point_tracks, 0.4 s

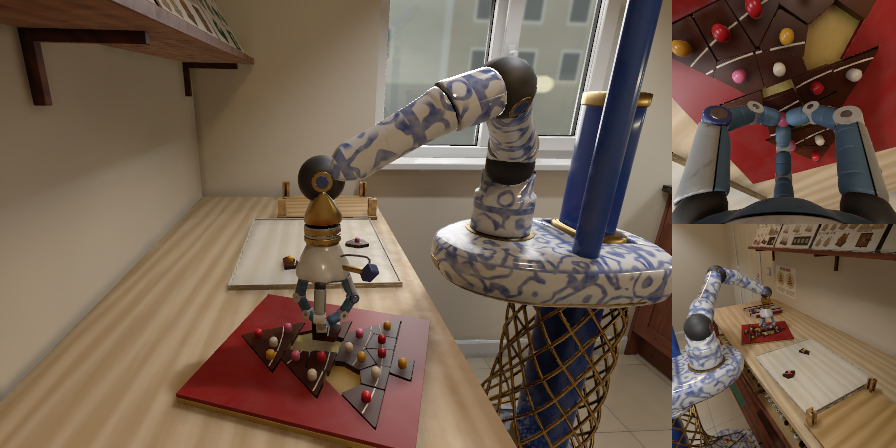R -20 174 683, 1 97 23, -91 11 -40, 9, tips 0 -13 132, 10 5 132, -11 6 132. Base. Camera 435, 2 -95 -32
0: (322.0, 258.0, 0.655)
1: (330.9, 323.0, 0.689)
2: (315.3, 326.6, 0.677)
3: (0.000, -0.013, 0.132)
4: (0.010, 0.005, 0.132)
5: (-0.011, 0.006, 0.132)
base: (0.000, 0.000, 0.000)

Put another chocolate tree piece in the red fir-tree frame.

0: (320.7, 261.9, 0.664)
1: (328.5, 327.8, 0.692)
2: (317.9, 330.4, 0.683)
3: (0.000, -0.010, 0.130)
4: (0.005, 0.004, 0.129)
5: (-0.006, 0.003, 0.129)
